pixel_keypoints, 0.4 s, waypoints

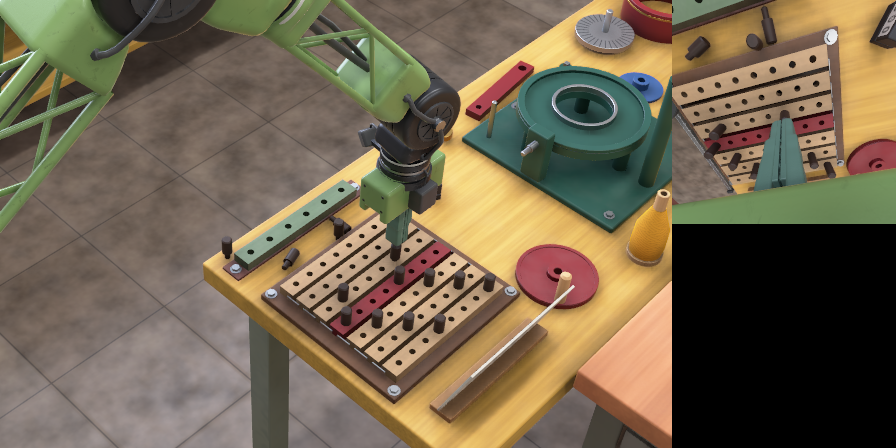R 80 25 1497, -4 70 71, 69 -49 53, 0. Camera 1134, 4 -70 -71

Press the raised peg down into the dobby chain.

R565437506552541505562529505
